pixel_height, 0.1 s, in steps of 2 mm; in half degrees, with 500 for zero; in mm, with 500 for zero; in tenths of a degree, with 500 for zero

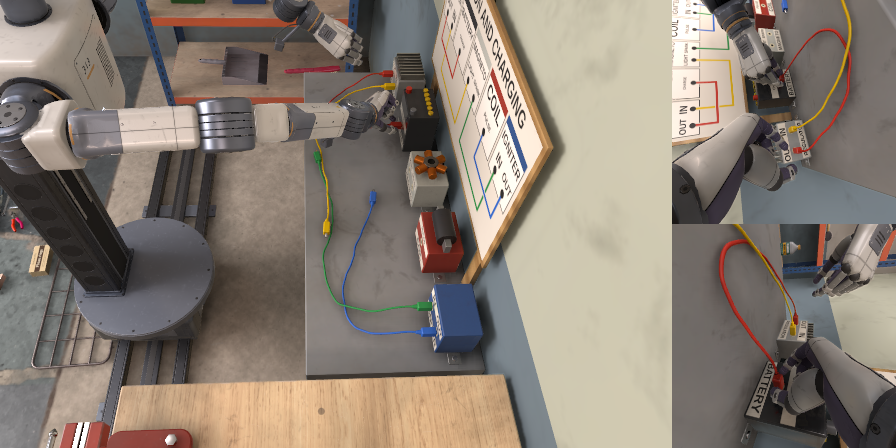R 178 890 947, 73 67 14, -11 -9 99, 12, tips 17 28 124, 16 65 126, 6 44 65, -10 42 58, -22 41 52. L 80 841 1149, 63 67 40, -54 0 84, 14, tips 16 -27 124, 15 -67 126, 6 -44 74, -10 -40 66, -21 -39 60. Base. Camera 1741, 3 82 58, 100 -4 0

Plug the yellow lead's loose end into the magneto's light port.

R388120434500499502502t499499500i499502500m500500505r500499503l500499505 L354056450500500500501t500500500i500500500m500500500r500500500l500500500 B500500500
